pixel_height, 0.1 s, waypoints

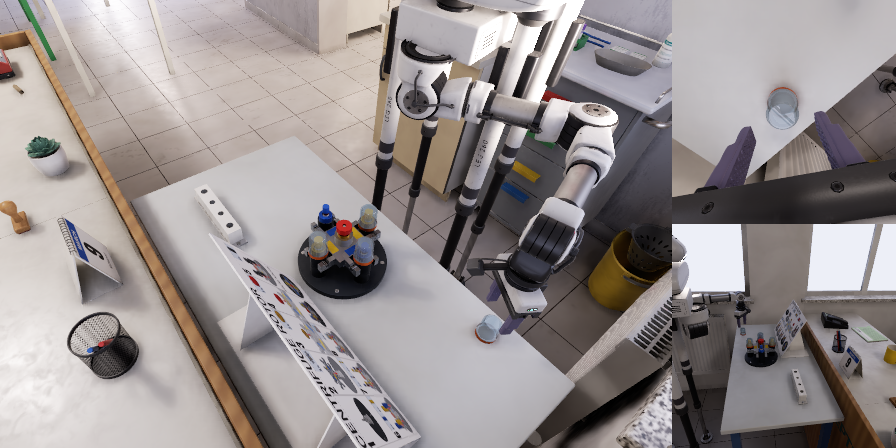R 339 686 398, 0 100 0, -8 0 100, 63. Base. Camera 774, 2 74 67, 100 -2 0

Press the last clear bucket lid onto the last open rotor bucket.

R492321052500500499501 B500501499
